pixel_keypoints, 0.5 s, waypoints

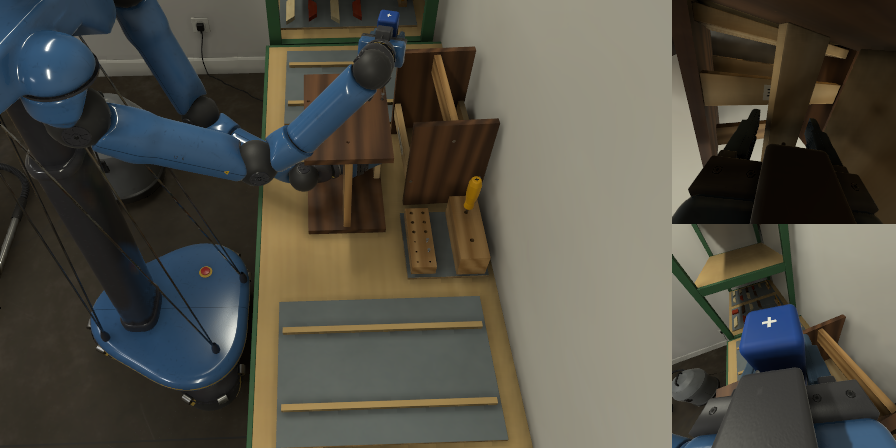R 117 -414 1344, 21 -53 82, 97 18 -14, 46. L 114 -206 1590, 87 -39 29, -48 -70 52, 66. Base. Camera 1278, 0 -59 -80

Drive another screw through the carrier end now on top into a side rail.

R542251506538224505563229506 L502407500537373495547392505 B500500500
